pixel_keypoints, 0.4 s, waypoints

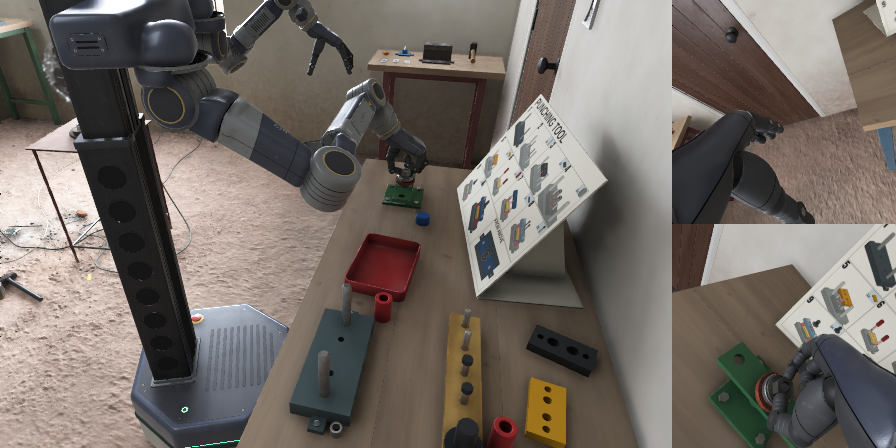R 178 -123 1156, -1 83 55, 100 -3 6, 8, tips 18 30 107, 18 62 108, 6 44 64, -10 41 58, -21 40 53. L -18 -456 1356, -1 83 55, -99 8 -13, 96, tips 15 12 123, 21 -106 124, 4 -106 125, -13 -107 122, -28 -104 102. Base. Camera 1425, 0 -83 -55

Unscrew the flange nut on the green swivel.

R573361502567430497571425506t501521488i504478486m500501499r499501498l500500500 L493206500474272500512269500 B500500500
